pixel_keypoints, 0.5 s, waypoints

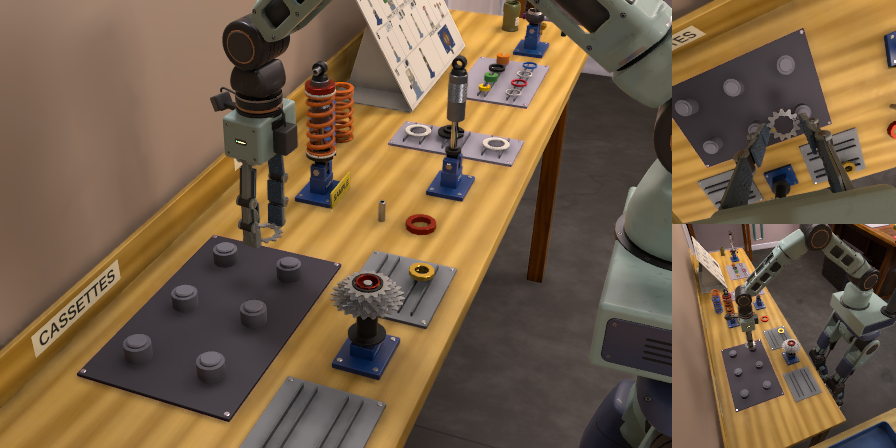R -105 -3 1316, -1 84 54, 48 -47 74, 54. Base. Camera 806, 0 -85 -53

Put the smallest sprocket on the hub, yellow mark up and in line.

R466387443471522443464483447 B500500500
